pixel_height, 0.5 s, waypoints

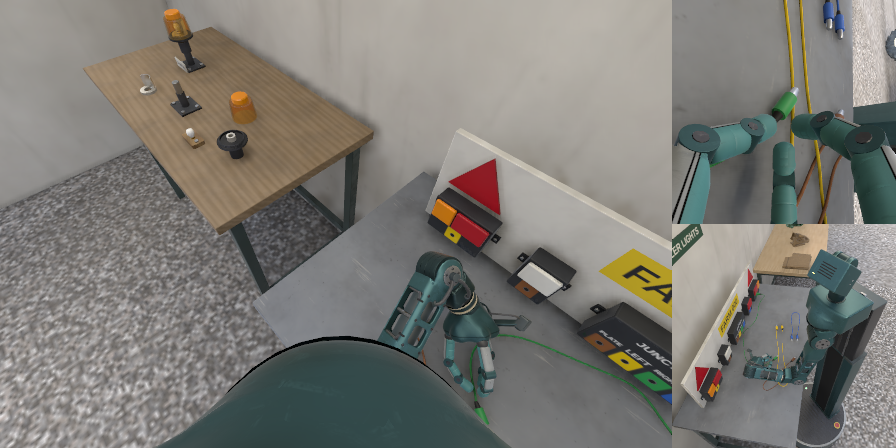R 274 659 91, 12 55 -83, -82 -42 -39, 15, tips 0 -16 153, 14 8 153, -14 8 152. Base. Camera 700, 0 81 58, 100 0 0

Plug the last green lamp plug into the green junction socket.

R477402019500496500499t500501500i499499500m501499500 B500500500
